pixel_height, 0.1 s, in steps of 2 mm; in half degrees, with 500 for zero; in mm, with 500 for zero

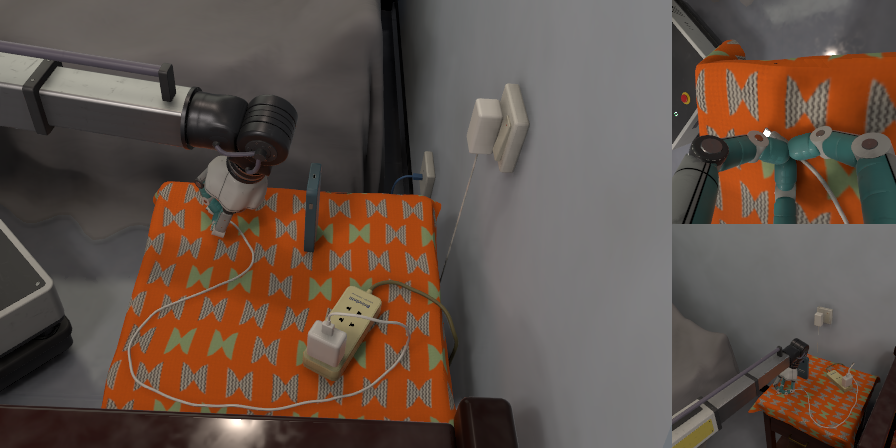R -138 818 759, -35 91 23, 76 42 -50, 2, tips 0 -3 133, 10 7 133, -9 7 133. Camera 1382, 5 74 67, 100 -6 0

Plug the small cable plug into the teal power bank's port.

R217213281500500500499t500501498i494496496m505496496
